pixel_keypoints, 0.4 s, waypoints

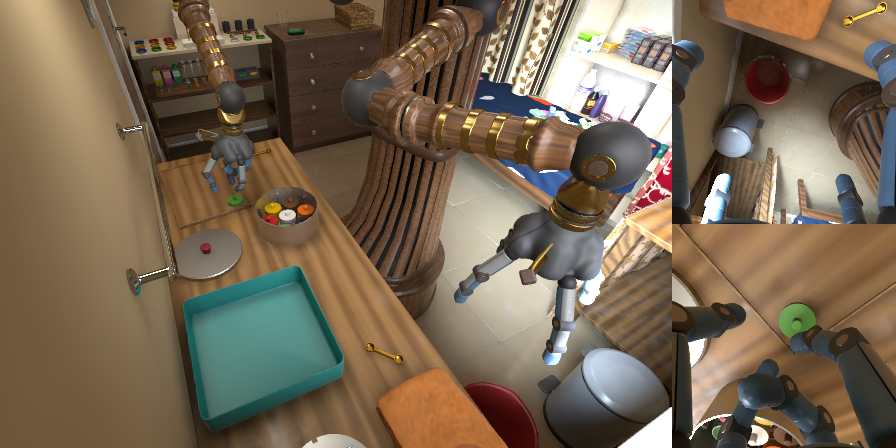R -330 -131 1182, -13 78 61, 82 -26 51, 19, tips 0 -64 179, 22 0 179, 0 -26 113, -22 0 179. L 329 125 633, -1 74 67, -100 -1 0, 195, tips 0 110 179, 110 0 179, 0 -110 179, -110 0 179. Base. Camera 798, 1 -74 -67

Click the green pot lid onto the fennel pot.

R395400533390450528403445532t500500500i500500500m500500500r500500500 L714534501 B500500500
